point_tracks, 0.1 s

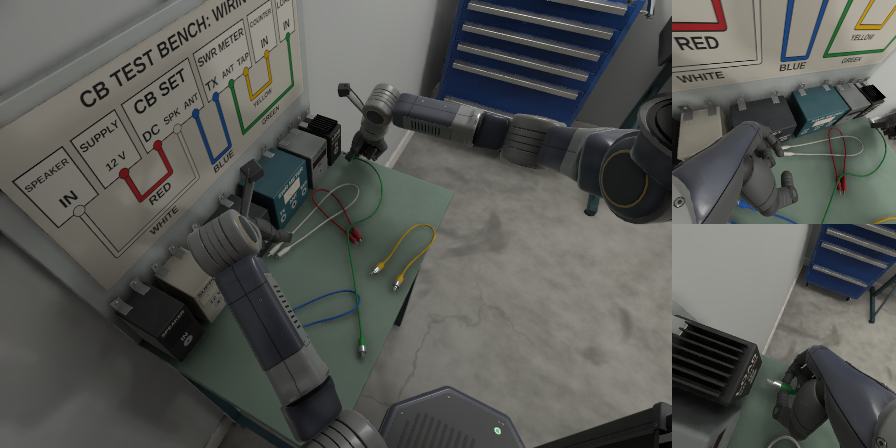R 41 -171 1024, -48 64 60, 48 -38 79, 1, tips 18 35 106, 19 57 107, 6 45 62, -11 44 55, -22 42 51. L -109 17 716, 57 15 81, 79 20 -58, 11, tips 17 -28 106, 18 -66 108, 6 -43 74, -10 -40 66, -21 -39 60. Base. Camera 1602, -1 -60 -80
0: (374.8, 123.3, 0.952)
1: (348.6, 160.1, 1.016)
2: (352.2, 158.1, 1.032)
3: (0.018, 0.035, 0.106)
4: (0.019, 0.057, 0.107)
5: (0.006, 0.045, 0.062)
6: (-0.011, 0.044, 0.055)
7: (-0.022, 0.042, 0.051)
10: (225.6, 222.9, 0.619)
11: (282.8, 234.1, 0.707)
12: (271.1, 230.5, 0.725)
13: (0.017, -0.028, 0.106)
14: (0.018, -0.066, 0.108)
15: (0.006, -0.043, 0.074)
16: (-0.010, -0.040, 0.066)
17: (-0.021, -0.039, 0.060)
base: (0.000, 0.000, 0.000)

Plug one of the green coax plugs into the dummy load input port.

0: (374.9, 123.4, 0.952)
1: (348.9, 160.2, 1.016)
2: (352.3, 158.3, 1.032)
3: (0.019, 0.045, 0.100)
4: (0.021, 0.046, 0.101)
5: (0.006, 0.045, 0.061)
7: (-0.022, 0.042, 0.050)
10: (225.7, 222.9, 0.619)
11: (283.0, 234.1, 0.707)
12: (271.1, 230.5, 0.725)
13: (0.017, -0.028, 0.107)
15: (0.007, -0.043, 0.075)
